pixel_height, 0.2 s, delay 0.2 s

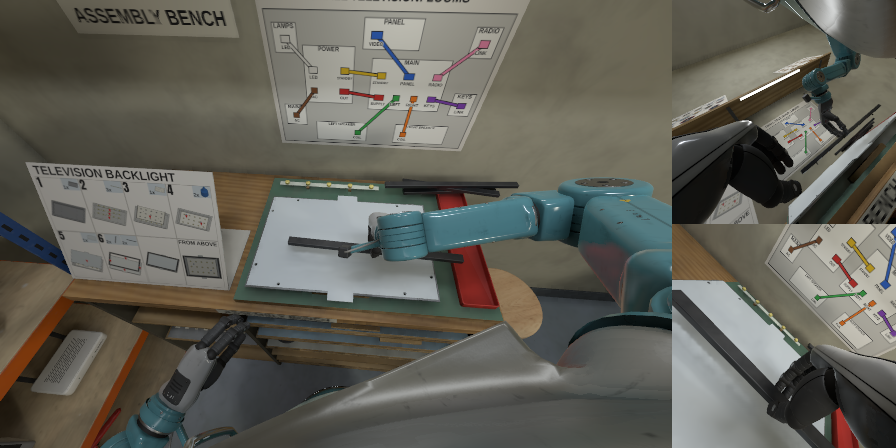R 90 506 325, 0 100 0, 6 0 100, 14, tips 16 33 124, 21 62 125, 5 61 126. L -182 508 135, 43 50 75, -25 87 -44, 20, tips 15 -29 124, 21 -64 125, 4 -64 125. Base. Head -20 52. Camera 620, 0 79 62, 100 0 0

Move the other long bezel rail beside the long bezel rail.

R401222114500502500486t502524490i499484494m500490496 L271330091511500493501t500500500i500500500m500500501 B500500500 E501500
